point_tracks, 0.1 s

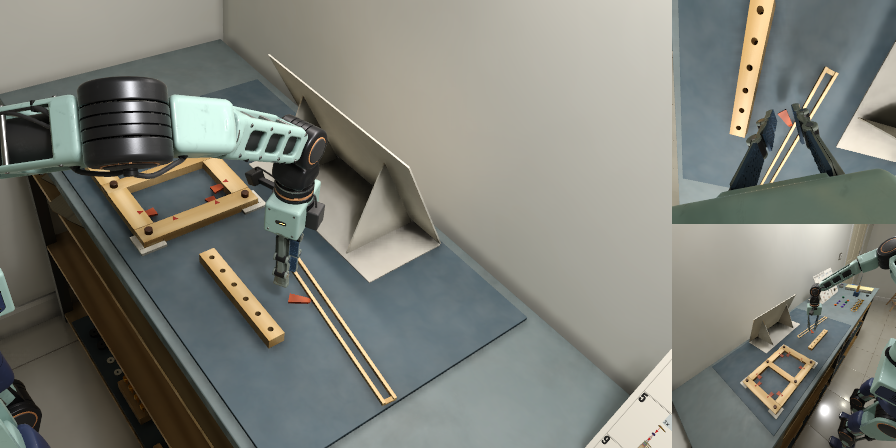R -88 79 1225, -11 72 68, 35 -62 71, 30. Base. Camera 974, 10 -73 -68
0: (290.2, 218.4, 1.143)
1: (279.9, 276.8, 1.207)
2: (291.0, 258.3, 1.242)
base: (0.000, 0.000, 0.000)

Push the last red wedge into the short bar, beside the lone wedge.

0: (294.8, 225.6, 1.146)
1: (285.0, 283.5, 1.210)
2: (296.5, 265.0, 1.245)
